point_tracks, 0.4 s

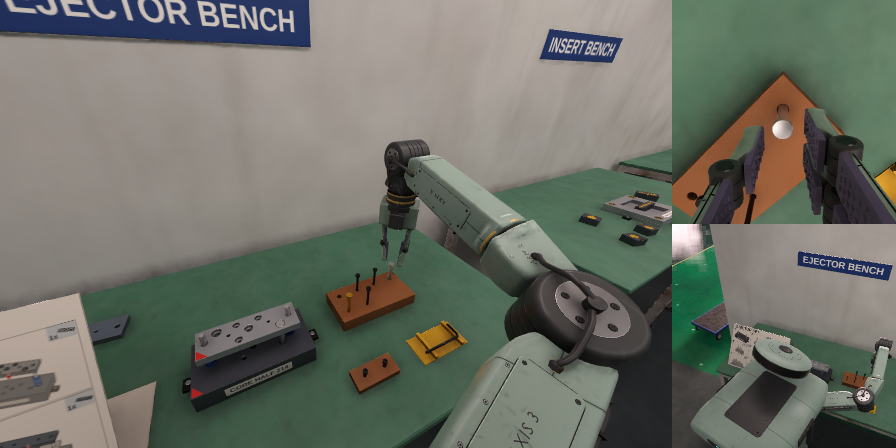R 144 77 643, 0 87 49, 94 17 -29, 28. Base. Camera 495, 0 -87 -49
0: (397.9, 211.1, 0.584)
1: (382.7, 251.6, 0.650)
2: (401.7, 255.4, 0.636)
base: (0.000, 0.000, 0.000)

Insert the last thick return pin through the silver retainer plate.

0: (396.4, 218.0, 0.594)
1: (385.1, 257.9, 0.657)
2: (396.7, 260.3, 0.649)
